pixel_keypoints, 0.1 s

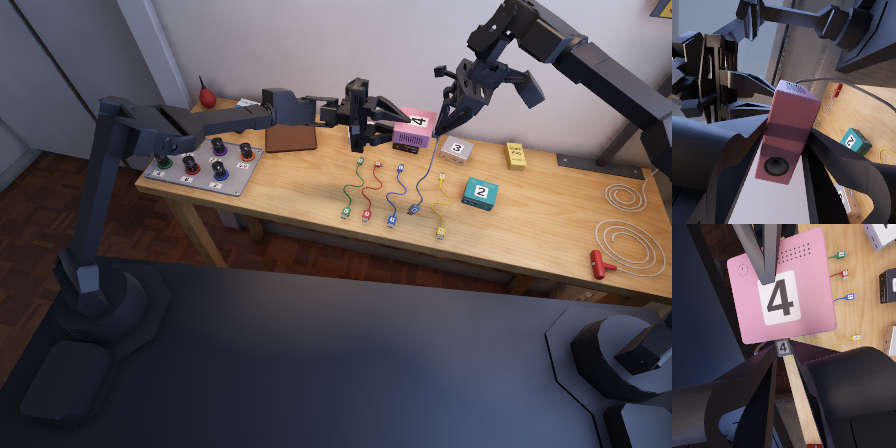R 197 -178 640, -29 61 73, 24 -69 68, 13. L 132 -190 665, 95 22 -21, 4 60 80, 29. Camera 695, 0 -57 -82

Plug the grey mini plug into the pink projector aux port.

R642266500604362505604352495 L508339500565365494568340506
